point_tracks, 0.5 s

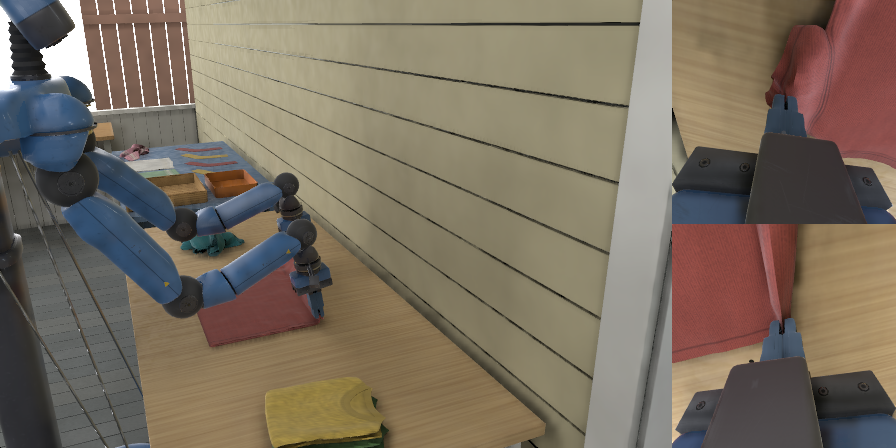R -48 228 1557, 16 91 38, 91 -29 29, 4. L -109 89 1848, 17 91 37, -91 29 -30, 2. Base. Camera 753, -3 -94 -33
0: (308.3, 269.8, 1.512)
1: (312.4, 311.9, 1.554)
2: (320.8, 308.9, 1.561)
10: (292.1, 216.2, 1.803)
11: (296.3, 253.0, 1.844)
12: (302.9, 250.8, 1.851)
base: (0.000, 0.000, 0.000)

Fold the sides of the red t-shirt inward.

0: (298.4, 268.7, 1.499)
1: (308.0, 309.4, 1.546)
2: (315.7, 305.8, 1.552)
10: (274.6, 210.3, 1.776)
11: (283.5, 246.5, 1.821)
12: (290.0, 243.6, 1.827)
